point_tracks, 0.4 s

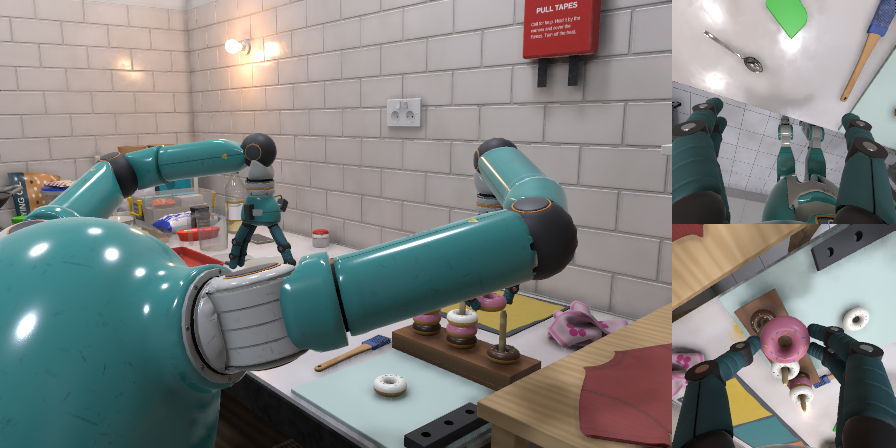R 263 125 994, 1 98 20, -96 6 -26, 49, tips 0 -33 145, 12 33 147, -12 33 147. L -150 86 1200, 2 98 19, 82 9 -56, 126, tips 0 75 145, 12 -74 147, -12 -74 147. Base. Camera 1246, -2 -98 -19
0: (492.7, 227.6, 0.971)
1: (507.2, 294.6, 1.004)
2: (471.1, 298.3, 0.985)
3: (0.000, -0.033, 0.145)
4: (0.012, 0.033, 0.147)
5: (-0.012, 0.033, 0.147)
10: (259.8, 207.1, 1.177)
11: (289.9, 269.5, 1.159)
12: (236.4, 260.1, 1.241)
13: (0.000, 0.075, 0.145)
14: (0.012, -0.074, 0.147)
15: (-0.012, -0.074, 0.147)
base: (0.000, 0.000, 0.000)

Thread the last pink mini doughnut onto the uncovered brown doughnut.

0: (505.0, 227.7, 0.994)
1: (515.5, 293.3, 1.026)
2: (488.0, 296.4, 1.011)
3: (0.000, -0.032, 0.145)
4: (0.012, 0.031, 0.147)
5: (-0.012, 0.031, 0.146)
10: (259.8, 207.1, 1.177)
11: (289.9, 269.5, 1.159)
12: (236.4, 260.2, 1.241)
